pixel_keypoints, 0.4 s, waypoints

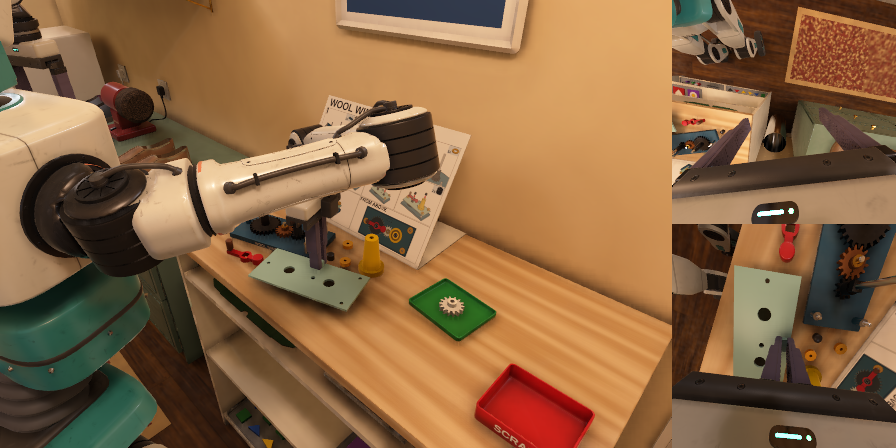R -37 76 928, 3 84 54, 48 -49 73, 9. L -619 -230 982, 3 84 54, -89 -22 40, 128. Base. Camera 1454, -3 -84 -54

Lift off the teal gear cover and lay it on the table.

R479498517477578509488560523 L199260500
